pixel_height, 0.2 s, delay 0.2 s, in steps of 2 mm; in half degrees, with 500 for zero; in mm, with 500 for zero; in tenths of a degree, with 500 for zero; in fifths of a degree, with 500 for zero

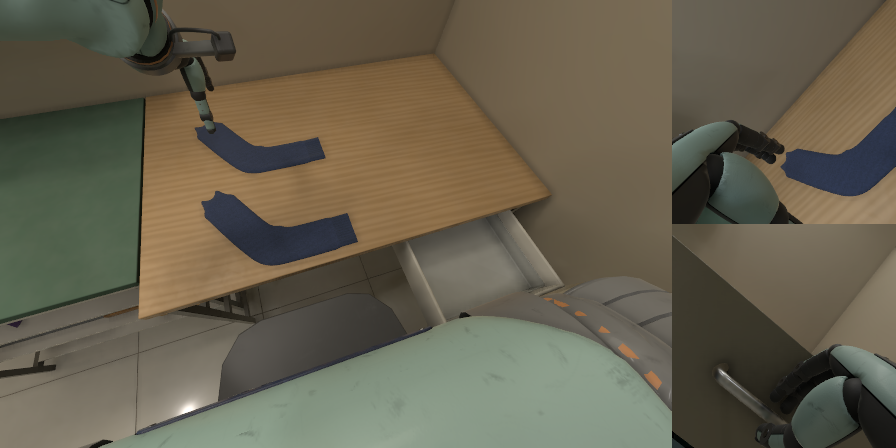R 480 614 5, -33 72 61, -19 -68 71, 20, tips 13 23 104, 18 56 106, 3 55 105. L -194 259 330, 0 100 0, 29 0 -96, 81, tips 13 10 103, 18 -89 104, 3 -89 105. Base. Head -17 56. Camera 1321, 4 90 43, 100 -4 0

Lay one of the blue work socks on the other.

R533335387507483506523t500488500i500511500m500512500 L207104531500500500484t500487501i500513501m500513500 B500500500
